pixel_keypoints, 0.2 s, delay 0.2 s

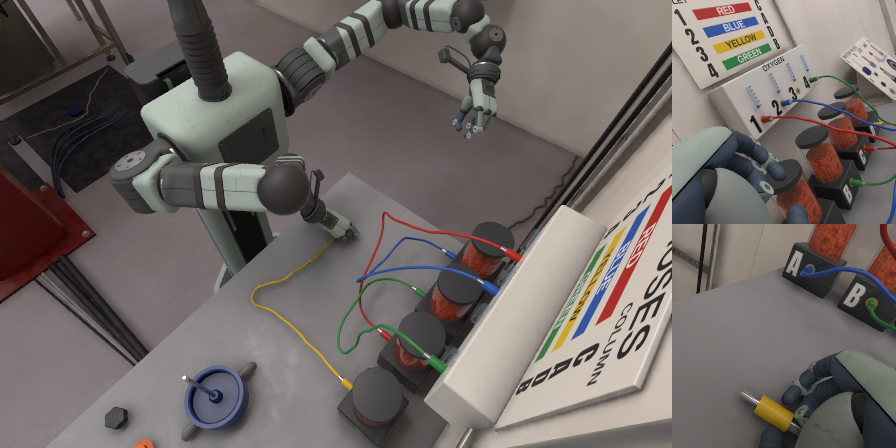R 28 10 1027, 29 22 93, 78 51 -36, 13, tips 14 21 90, 14 58 91, 5 37 62, -8 34 55. L 266 -188 808, -35 79 50, -19 -58 79, 14, tips 14 -21 90, 14 -58 92, 6 -36 62, -8 -33 55. Base. Camera 861, -3 -55 -83

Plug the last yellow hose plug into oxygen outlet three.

R496489500506500499513508502t501504500i501494500m500500500r500500500 L654284500619361503628373497t500500500i500500500m500500500r500500500 B500500500
